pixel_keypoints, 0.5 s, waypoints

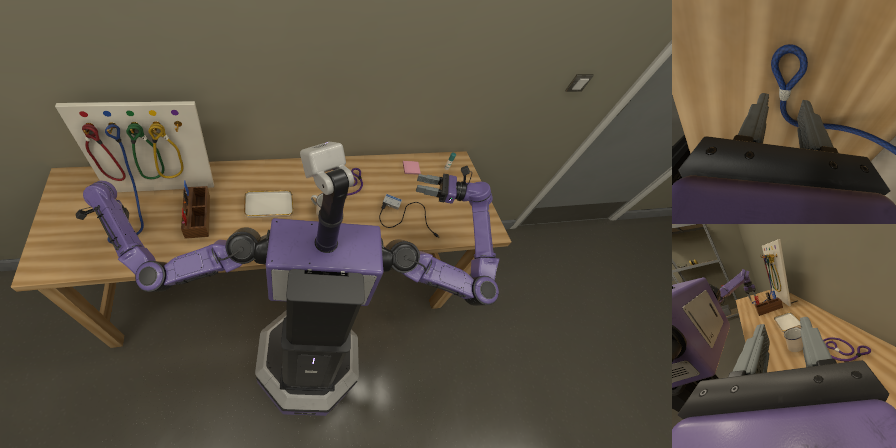R 301 -144 1340, -98 -20 8, 21 -79 58, 42. L -787 23 1390, -11 57 81, -19 -82 55, 39. Base. Camera 1283, 11 -57 -82

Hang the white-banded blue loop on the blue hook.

R616448500 L281488523293506522292525522 B500500500
